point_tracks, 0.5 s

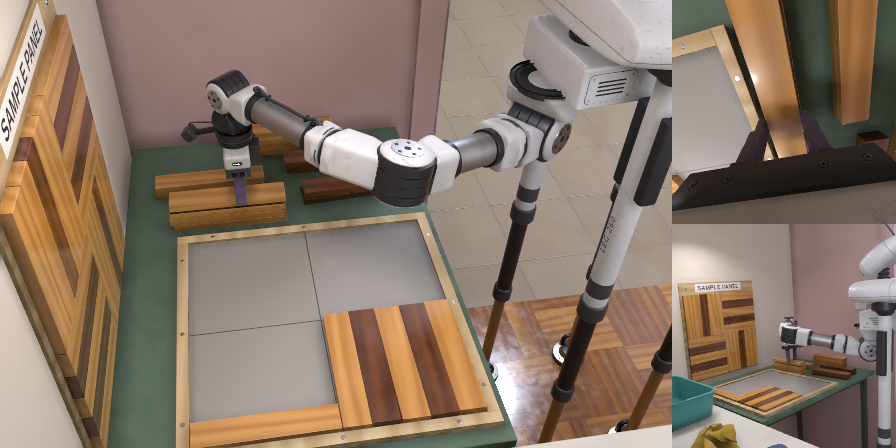R -189 -67 1426, 0 74 67, -16 -66 73, 44. Base. Camera 977, 0 -75 -67
0: (233.9, 139.3, 1.346)
1: (240.7, 199.4, 1.402)
2: (238.7, 179.0, 1.450)
base: (0.000, 0.000, 0.000)

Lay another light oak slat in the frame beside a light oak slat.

0: (241.0, 167.1, 1.262)
1: (247.4, 229.3, 1.318)
2: (245.5, 210.5, 1.360)
